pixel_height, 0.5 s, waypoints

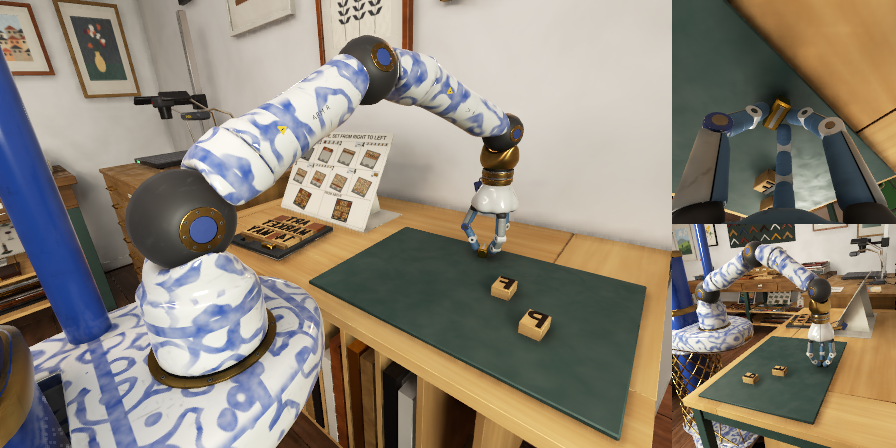R 327 338 662, 1 100 1, 85 0 -53, 18, tips 0 -28 148, 10 6 147, -11 6 146. Base. Camera 372, -3 36 93, 100 7 0

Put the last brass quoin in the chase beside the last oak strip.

R488245035500500500482t500505501i496495498m503495501 B500500500
